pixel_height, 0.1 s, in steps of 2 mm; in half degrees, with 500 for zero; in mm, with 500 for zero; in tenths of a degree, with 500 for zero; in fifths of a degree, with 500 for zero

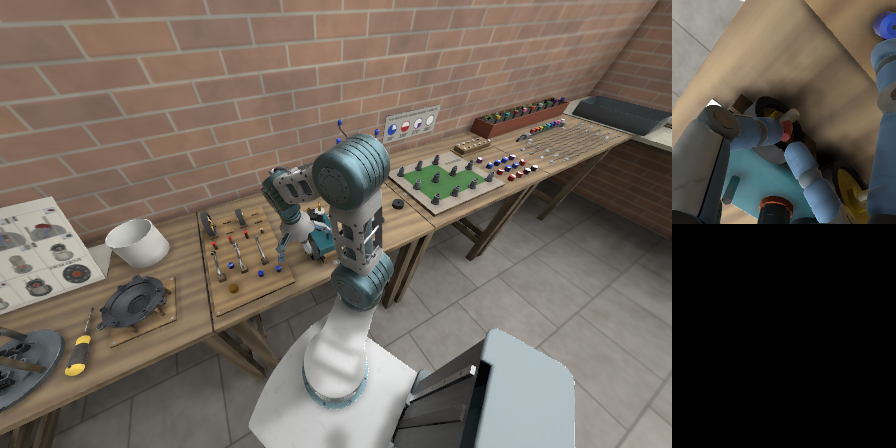R -104 624 487, 17 98 10, -45 -1 89, 10, tips 0 -14 155, 98 0 155, 0 14 155, -101 0 154. Base. Head -54 46. Camera 1558, 0 72 69, 100 0 0

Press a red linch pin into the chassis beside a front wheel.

R305244469500500500505t500496502i516500491m500503502r487500492 B500500500
